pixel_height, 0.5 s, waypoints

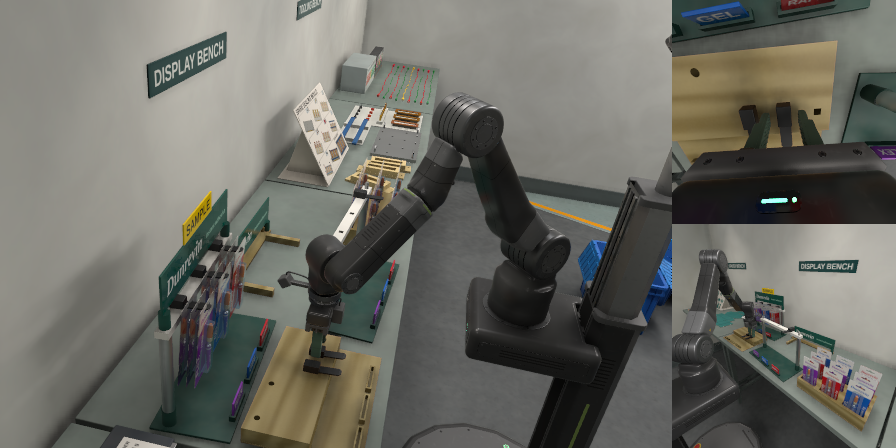R 45 817 975, 0 100 0, 19 0 98, 40. Base. Camera 880, 5 47 88, 99 -10 0

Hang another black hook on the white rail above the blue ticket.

R317348050500501499460 B500500500
